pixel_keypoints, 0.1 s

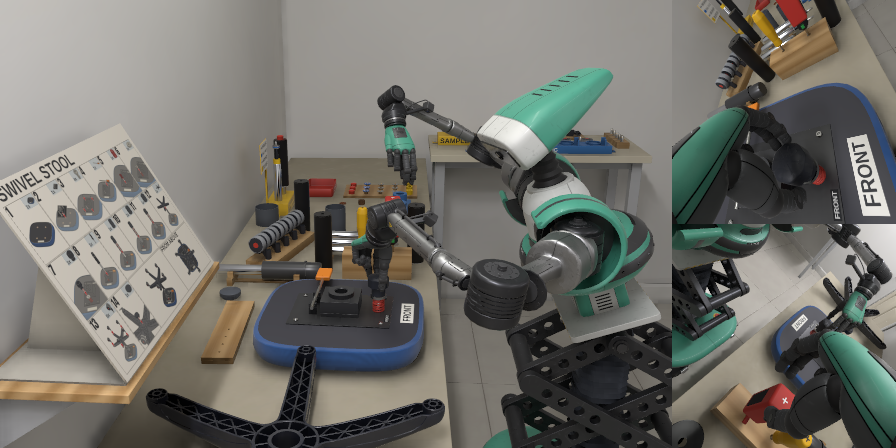R 187 -126 1913, 3 94 34, 16 33 -93, 41, tips 15 19 125, 24 74 125, 6 75 126, -10 40 66, -22 39 60. L 93 122 1602, 0 93 37, 24 36 -90, 52, tips 15 -13 125, 24 -80 125, 7 -80 126, -10 -40 66, -21 -39 60. Base. Camera 777, -2 -95 -32

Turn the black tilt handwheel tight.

R568363500565425498571432502t500500500i500500500r500501500l500500500 L542506499546589502538570497t500496500i500505500m500506500r500500499l500500500 B500500500
